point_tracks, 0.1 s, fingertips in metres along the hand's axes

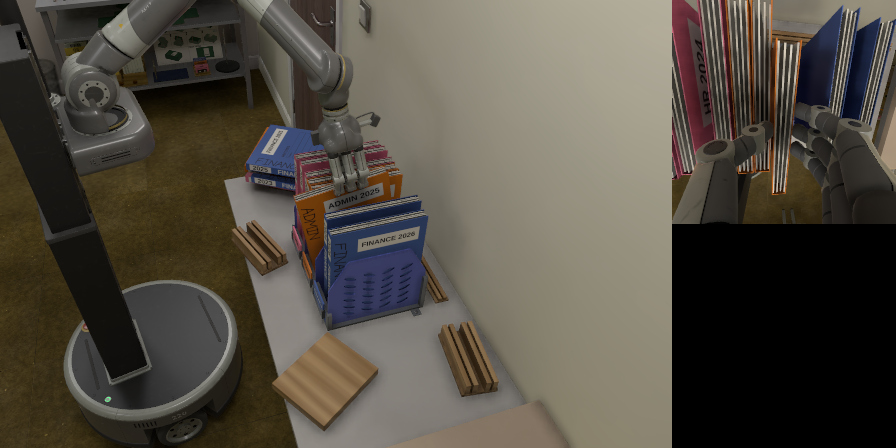R 25 -107 1366, 14 78 61, 29 56 -78, 22, tips 0 -25 177, 30 20 178, 0 20 178, -30 20 178. Base. Camera 1181, 1 -74 -67
0: (338.8, 136.6, 1.292)
1: (342.7, 175.2, 1.382)
2: (348.0, 183.7, 1.350)
3 thumb: (0.000, -0.025, 0.177)
4 index: (0.030, 0.020, 0.178)
5 middle: (0.000, 0.020, 0.178)
6 ring: (-0.030, 0.020, 0.178)
base: (0.000, 0.000, 0.000)

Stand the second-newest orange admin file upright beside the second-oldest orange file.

0: (337.5, 136.7, 1.293)
1: (341.7, 174.8, 1.384)
2: (347.6, 184.3, 1.348)
3 thumb: (0.000, -0.028, 0.177)
4 index: (0.030, 0.023, 0.178)
5 middle: (0.000, 0.023, 0.178)
6 ring: (-0.030, 0.023, 0.178)
